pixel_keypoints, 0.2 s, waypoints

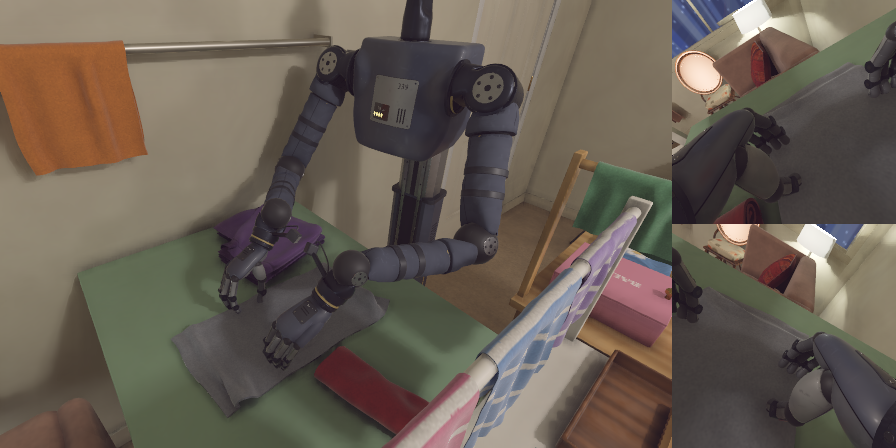R -207 186 827, 3 95 32, -76 23 -61, 43, tips 15 18 125, 21 76 125, 4 76 125, -12 76 122, -28 78 109. L -104 252 725, -23 78 59, 76 -23 61, 42, tips 15 -19 124, 21 -75 125, 4 -76 125, -13 -76 121, -28 -78 109. Base. Camera 1441, 3 -85 -53

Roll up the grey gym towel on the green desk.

R409551513426613511405626517t500500500i500500500m500500500r500500500l500500500 L462630516465673517438694513t500502501i500499501m500501500r500500500l501500500 B500500500
